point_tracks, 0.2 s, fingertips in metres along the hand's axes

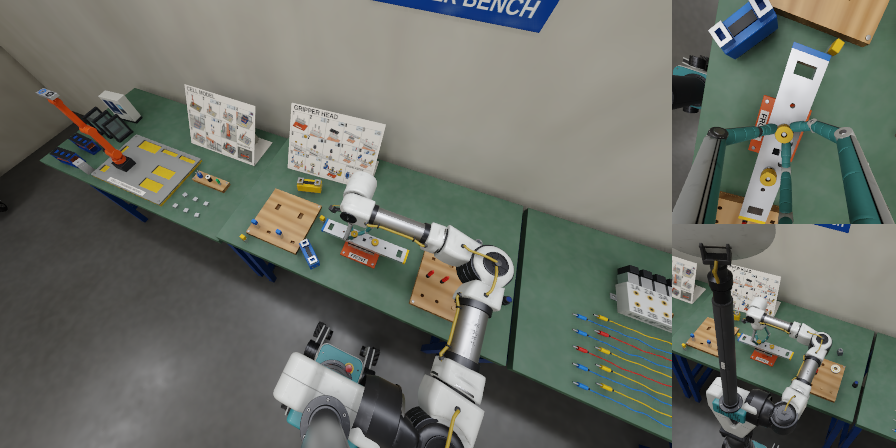R 71 38 950, 1 47 88, 58 -72 38, 21, tips 0 -17 198, 17 7 199, -12 11 199. Base. Camera 972, 0 -47 -88
0: (355.7, 217.6, 0.844)
1: (350.6, 237.0, 0.943)
2: (356.7, 229.0, 0.958)
3 thumb: (0.000, -0.017, 0.198)
4 index: (0.017, 0.007, 0.199)
5 middle: (-0.012, 0.011, 0.199)
base: (0.000, 0.000, 0.000)

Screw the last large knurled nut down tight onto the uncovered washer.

0: (355.5, 217.4, 0.845)
1: (350.3, 236.8, 0.943)
2: (356.6, 228.8, 0.959)
3 thumb: (0.001, 0.007, 0.189)
4 index: (-0.022, -0.002, 0.182)
5 middle: (0.014, -0.019, 0.183)
